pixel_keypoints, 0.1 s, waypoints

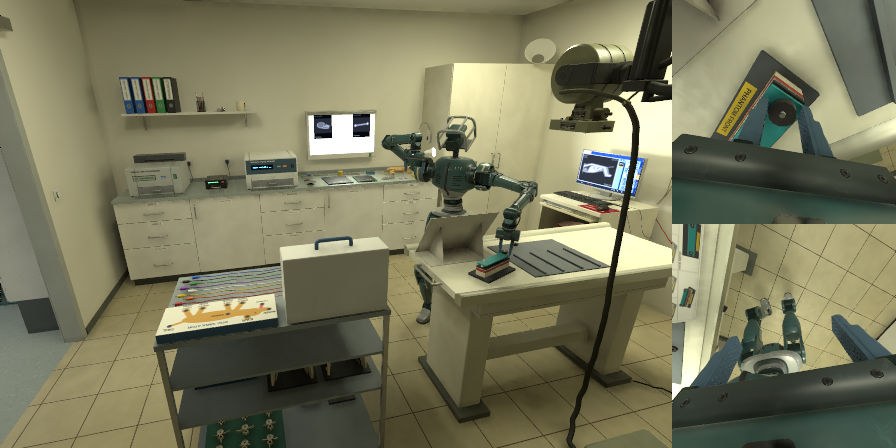R 503 -343 2261, 1 94 34, -77 -21 61, 110. L 895 144 1858, 1 94 34, 84 17 -51, 37. Base. Camera 876, -1 -94 -34

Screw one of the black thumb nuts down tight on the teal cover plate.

R578391500 L670507500673541503661538498 B500500500
